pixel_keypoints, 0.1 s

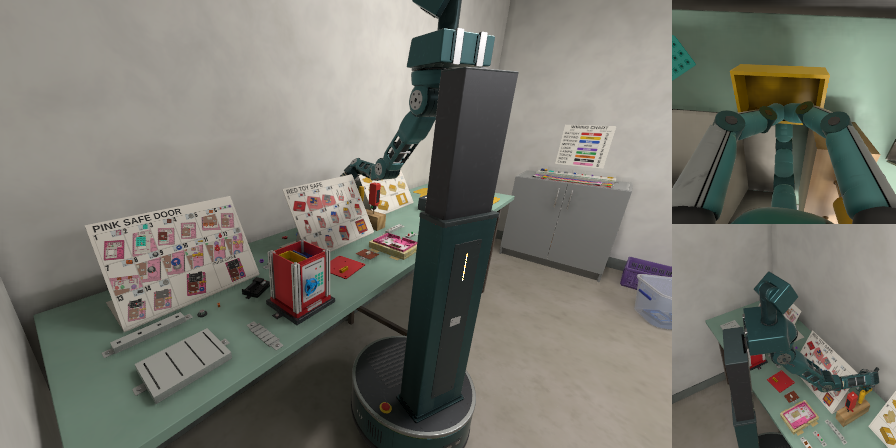R 11 -80 1601, -14 92 37, 93 0 36, 0, tips 0 -7 152, 6 3 152, -9 5 152. Base. Camera 559, 1 -94 -35

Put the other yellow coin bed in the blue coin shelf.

R509427496502460498505460498t500512493i485491490m518490488 B500500500
